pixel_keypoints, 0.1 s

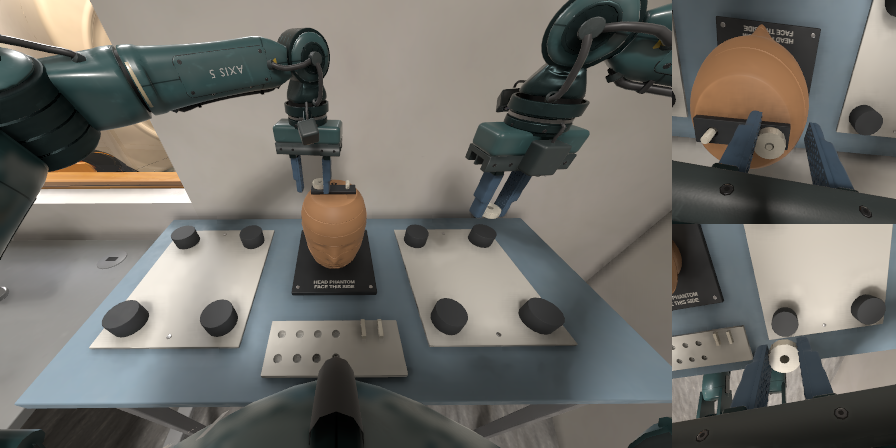R 237 -25 347, 0 77 64, 100 -5 6, 26. L -45 -77 451, 1 76 65, -99 -7 9, 43. Base. Head 0 40. Camera 461, 0 -76 -64

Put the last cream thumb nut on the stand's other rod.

R694354500644474502657473498 L472350491464443490491445492 B500500501
